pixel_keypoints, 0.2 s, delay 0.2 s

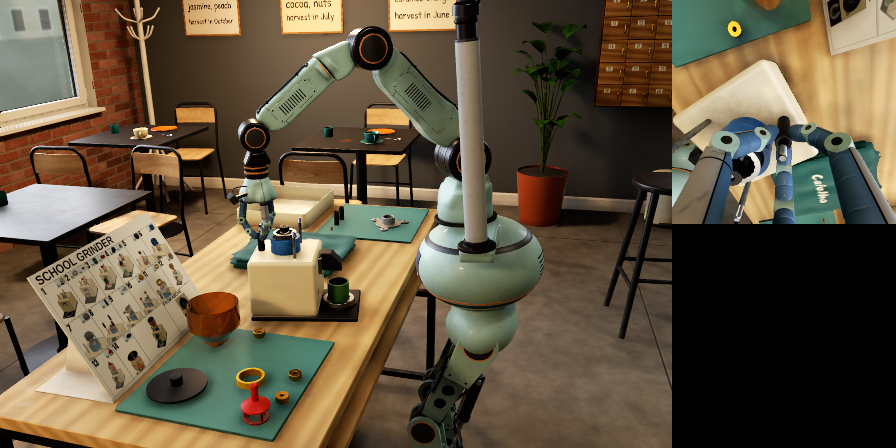R -191 25 1578, 3 95 31, -43 -27 86, 11, tips 0 -15 146, 12 7 146, -11 6 146. Base. Camera 738, -3 -94 -33

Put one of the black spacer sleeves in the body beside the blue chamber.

R421445500426516498422509502t500498500i502501500m498501500
